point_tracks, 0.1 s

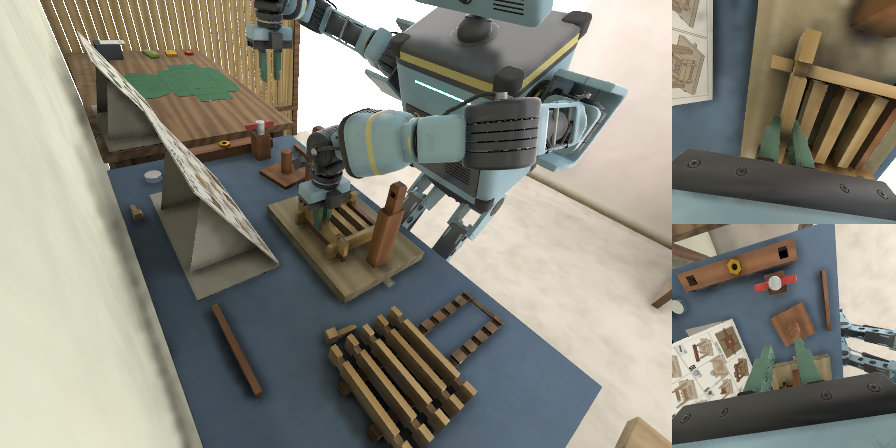R -187 -422 874, -12 76 64, 80 -31 51, 28. L -36 -1 755, -11 76 64, 80 -32 51, 11. Base. Camera 567, 11 -75 -65
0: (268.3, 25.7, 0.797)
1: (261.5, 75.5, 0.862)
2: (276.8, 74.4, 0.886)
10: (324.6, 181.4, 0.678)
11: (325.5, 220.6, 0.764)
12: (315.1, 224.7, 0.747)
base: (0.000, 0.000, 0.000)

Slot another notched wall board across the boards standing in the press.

10: (324.6, 181.4, 0.678)
11: (327.9, 219.6, 0.767)
12: (312.5, 225.6, 0.744)
